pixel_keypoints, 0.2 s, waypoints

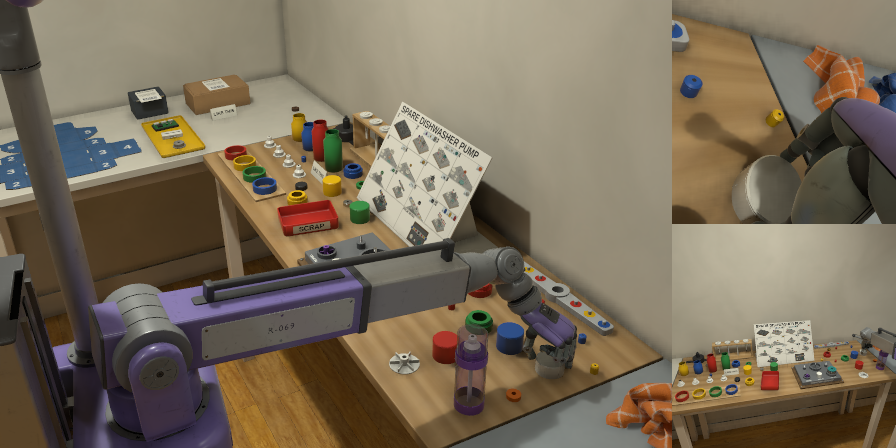R 425 264 1475, 5 86 50, 90 18 -39, 34, tips 15 9 122, 15 79 123, 6 36 87, -9 31 78, -18 32 70. Base. Camera 1856, -5 -86 -50

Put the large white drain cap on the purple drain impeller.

R719629503701698502726707503t500502500i500500500m500500500r500500499l500500501 B500500500
